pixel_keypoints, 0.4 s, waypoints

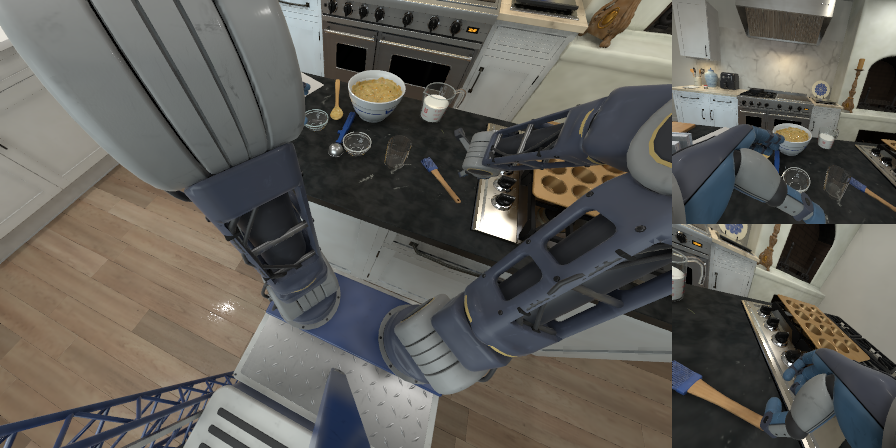R 394 -148 656, -7 15 99, 97 -22 11, 17, tips 14 19 91, 14 61 92, 5 36 63, -8 34 56. L -71 -271 503, 84 20 50, 1 92 -39, 81, tips 13 10 103, 18 -89 104, 3 -89 105, -11 -90 102. Camera 619, 0 -48 -88

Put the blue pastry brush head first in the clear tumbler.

R640402635610435606621428610t500500500i500500500m500500500r500499500 L413276500467344500469296500
